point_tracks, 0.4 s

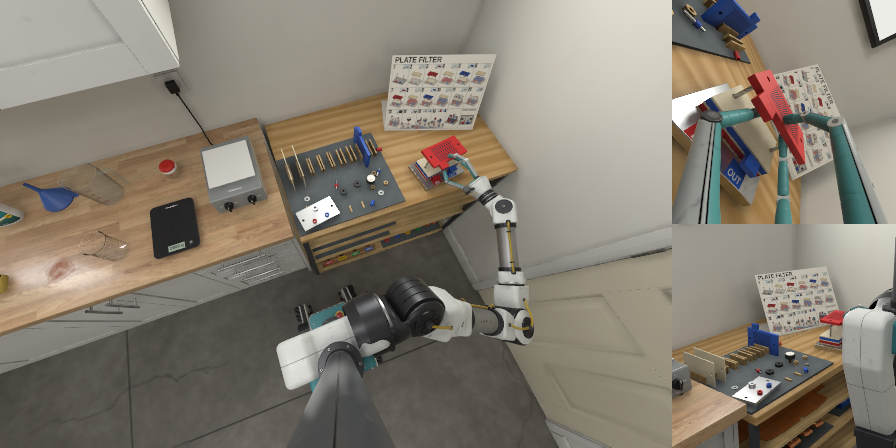R 450 -266 1004, -45 -78 43, 70 -61 -36, 29, tips 0 -29 199, 2 3 195, -28 14 200. Base. Camera 973, -1 -36 -93
0: (468.6, 177.4, 0.952)
1: (442.6, 160.6, 1.013)
2: (453.4, 151.8, 0.995)
3: (0.000, -0.029, 0.199)
4: (0.002, 0.003, 0.195)
5: (-0.028, 0.014, 0.200)
base: (0.000, 0.000, 0.000)

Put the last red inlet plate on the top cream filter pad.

0: (466.8, 179.0, 0.965)
1: (440.8, 163.4, 1.030)
2: (451.6, 154.3, 1.012)
3: (0.000, -0.023, 0.198)
4: (-0.017, -0.010, 0.185)
5: (-0.014, 0.019, 0.198)
